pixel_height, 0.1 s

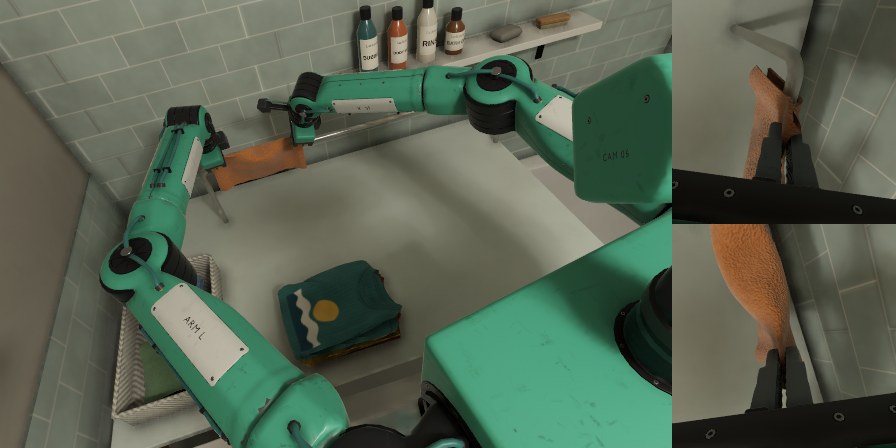R -184 584 835, -36 81 45, -10 -52 85, 5. L -374 586 782, -9 85 52, -28 -52 81, 6. Base. Camera 820, -10 74 67, 99 13 0

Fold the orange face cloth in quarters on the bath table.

R294138236500500500495 L220159234500500500499 B500500500
